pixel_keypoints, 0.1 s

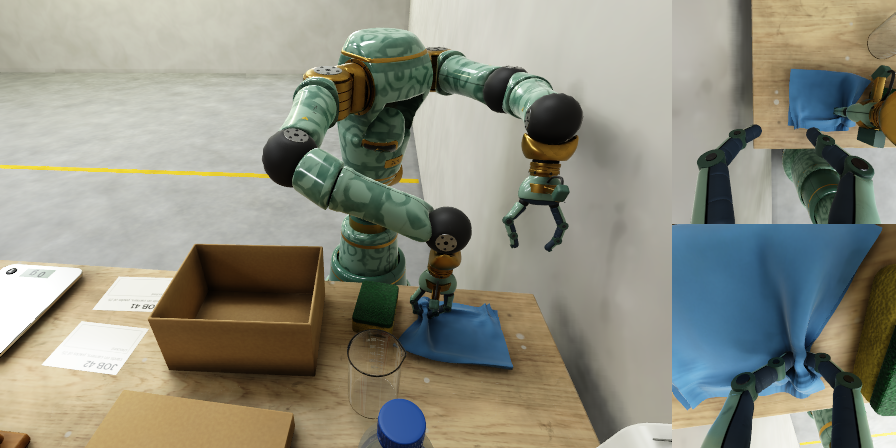R 160 152 634, 2 83 55, -97 -13 22, 0, tips 0 4 93, 0 15 95. L 282 28 548, -5 97 22, -98 -8 15, 35, tips 0 23 96, 0 -23 96. Camera 490, -2 -83 -55

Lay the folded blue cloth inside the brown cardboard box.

R604548497t500526469i500459458 L708402500675525499712530501t500500500i500499500
